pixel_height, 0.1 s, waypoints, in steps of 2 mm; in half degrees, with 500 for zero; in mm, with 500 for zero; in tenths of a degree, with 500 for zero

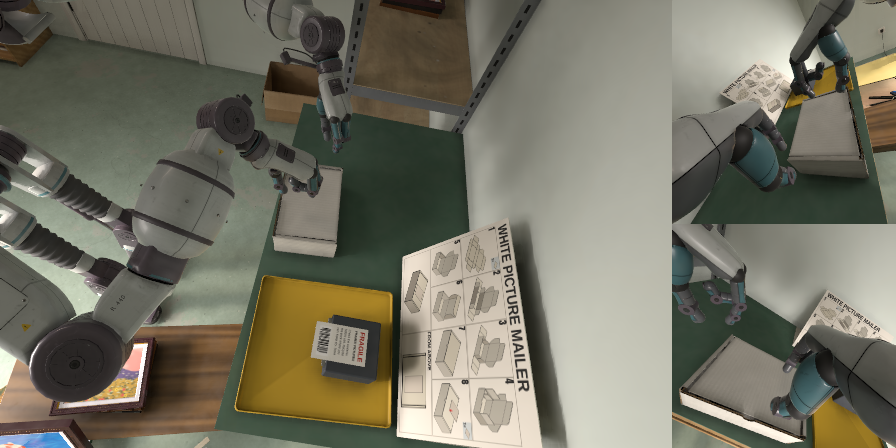R -6 692 491, 10 100 2, 99 -9 -14, 30, tips 21 22 154, 22 91 155, 8 54 92. L 76 696 662, 7 98 -16, -43 18 89, 18, tips 22 -31 153, 23 -86 155, 9 -54 93. Base. Camera 1692, 11 86 50, 99 -12 0

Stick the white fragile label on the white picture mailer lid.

R295221500499510466484t500509499i501490499m500500500 L333144498499499500491t499493500i500506500m500500499 B500499500
